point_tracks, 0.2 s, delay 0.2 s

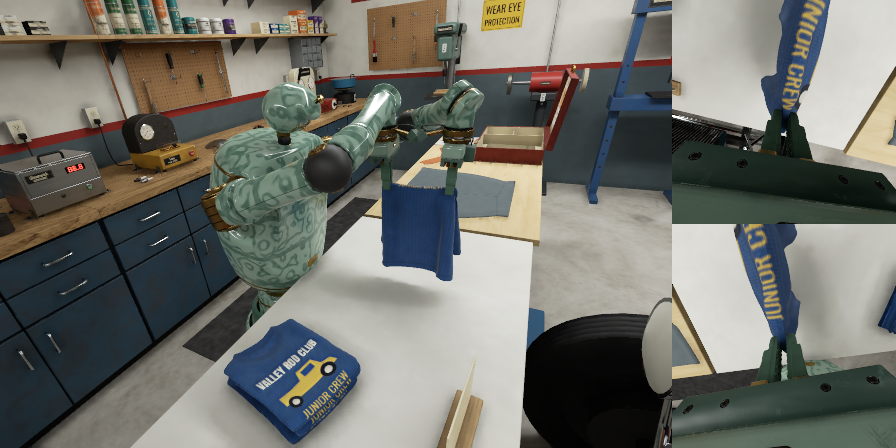R 140 -109 922, 13 89 43, -42 44 -79, 8. L 288 -88 855, 3 88 47, 43 -43 79, 8. Base. Camera 631, -8 -89 -45
0: (383.7, 138.8, 0.870)
1: (388.1, 181.2, 0.933)
2: (385.0, 184.8, 0.911)
10: (455.4, 140.5, 0.799)
11: (450.0, 186.0, 0.866)
12: (448.3, 190.0, 0.844)
base: (0.000, 0.000, 0.000)

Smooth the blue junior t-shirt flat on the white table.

0: (379.2, 139.3, 0.865)
1: (383.5, 181.8, 0.929)
2: (381.1, 185.5, 0.905)
10: (451.7, 139.4, 0.807)
11: (446.0, 184.6, 0.874)
12: (445.2, 188.6, 0.851)
